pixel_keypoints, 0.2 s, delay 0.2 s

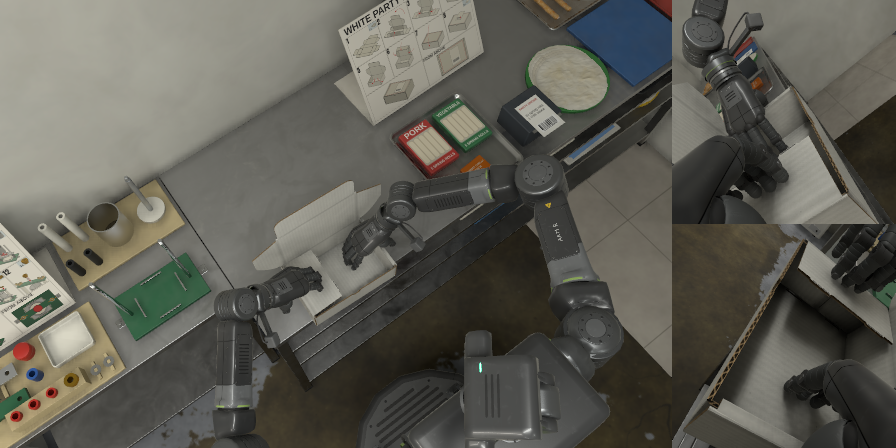R 94 77 1513, 14 35 93, -88 48 -5, 96, tips 15 -12 123, 22 105 124, 4 108 125, -13 107 121, -28 104 102. L -77 175 1404, 20 30 93, -80 60 -2, 77, tips 15 3 125, 21 -89 125, 4 -88 125, -12 -90 122, -27 -89 109. Base. Camera 2261, -5 -40 -91

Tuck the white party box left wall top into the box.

R531522503556528502518561504i500500500m501490502r500500500l500500500 L460594523460623520482598522t502474499i500515499m500508499r500503500l500500500 B500500500
